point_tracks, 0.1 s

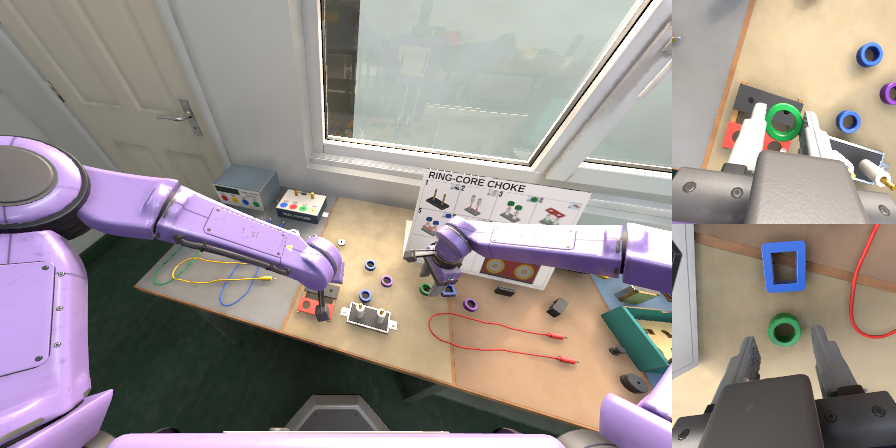R 272 172 652, 0 68 73, 14 72 -68, 52. L -25 133 592, 5 31 95, 99 10 -9, 35. Base. Head 0 47. Camera 1392, 0 -68 -73
0: (442.9, 258.6, 0.564)
1: (423.4, 271.2, 0.676)
2: (433.9, 293.6, 0.628)
10: (320.1, 268.1, 0.478)
11: (335.7, 274.5, 0.589)
12: (315.2, 272.1, 0.594)
base: (0.000, 0.000, 0.000)
head: (0.001, 0.821)

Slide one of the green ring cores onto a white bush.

0: (443.0, 258.6, 0.564)
1: (423.4, 271.2, 0.676)
2: (433.9, 293.5, 0.628)
10: (346.5, 287.1, 0.447)
11: (357.2, 290.7, 0.557)
12: (339.5, 287.2, 0.564)
head: (0.003, 0.820)
